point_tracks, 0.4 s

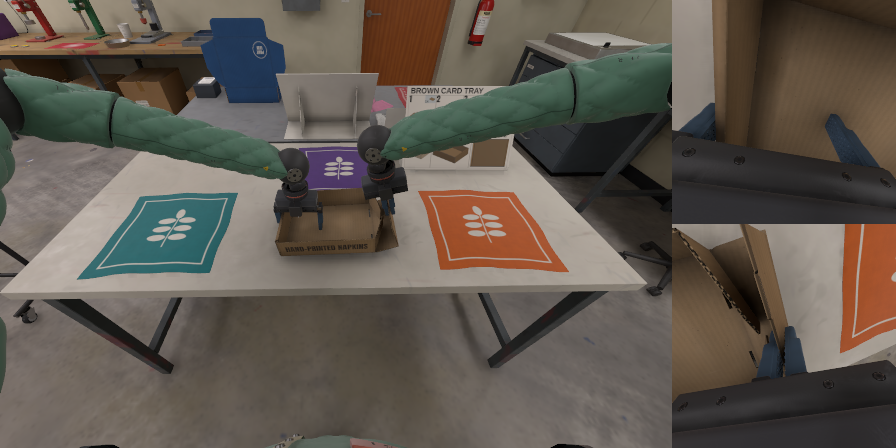R 153 -40 739, 29 68 68, 96 -19 -22, 5. L -106 3 791, 2 70 71, 100 0 -3, 107. Base. Head 0 45. Camera 588, 0 -70 -71
0: (381.6, 175.2, 0.657)
1: (384.2, 209.8, 0.741)
2: (393.0, 208.1, 0.736)
10: (295.2, 193.3, 0.705)
11: (321.0, 224.2, 0.789)
12: (279.4, 224.0, 0.792)
base: (0.000, 0.000, 0.000)
head: (-0.001, 0.784)

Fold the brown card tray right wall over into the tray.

0: (391.2, 175.6, 0.658)
1: (386.8, 210.6, 0.744)
2: (393.9, 210.0, 0.741)
10: (299.3, 197.2, 0.714)
11: (322.2, 228.2, 0.801)
12: (280.4, 226.4, 0.798)
head: (-0.002, 0.782)
